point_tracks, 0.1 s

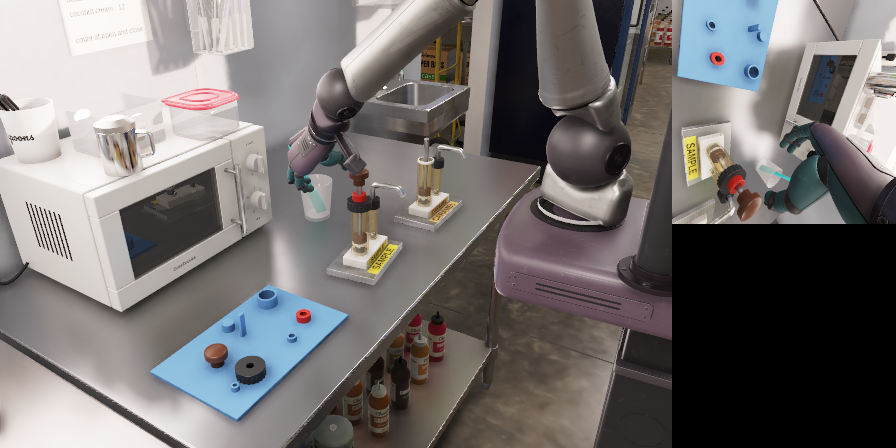R -19 -93 1089, 33 22 92, -88 42 21, 65, tips 15 7 124, 24 86 125, 6 87 126, -10 40 66, -22 39 60. Base. Camera 660, -3 -89 -46
0: (300.7, 152.7, 0.978)
1: (344.5, 164.1, 1.080)
2: (305.4, 183.6, 1.098)
3: (0.015, 0.007, 0.124)
4: (0.024, 0.086, 0.125)
5: (0.006, 0.087, 0.126)
6: (-0.010, 0.040, 0.066)
7: (-0.022, 0.039, 0.060)
base: (0.000, 0.000, 0.000)

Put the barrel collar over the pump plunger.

0: (285.7, 172.9, 0.951)
1: (329.6, 178.7, 1.056)
2: (294.1, 206.8, 1.066)
5: (0.006, 0.087, 0.125)
6: (-0.010, 0.041, 0.065)
7: (-0.021, 0.040, 0.060)
